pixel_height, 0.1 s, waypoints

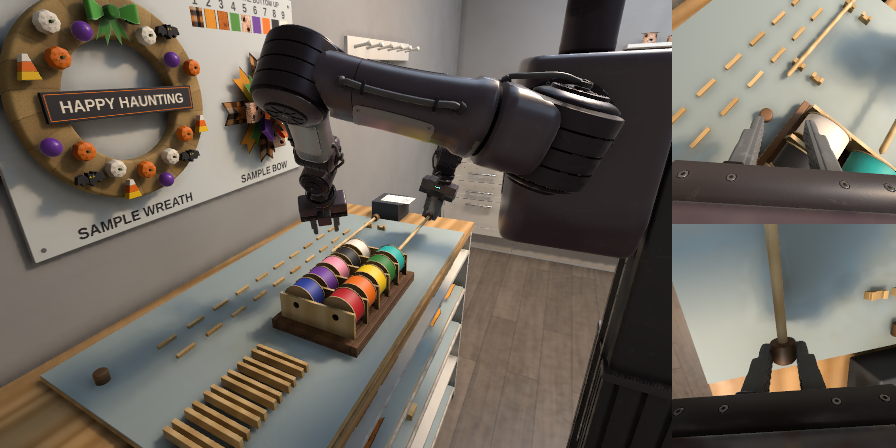R 299 443 1178, -21 97 12, -85 -24 48, 24. L -38 363 897, 3 81 58, 99 -9 7, 42. Base. Camera 527, -1 37 93, 100 3 0

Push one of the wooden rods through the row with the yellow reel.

R430214084499501500476 L318230145508536502500 B500500500
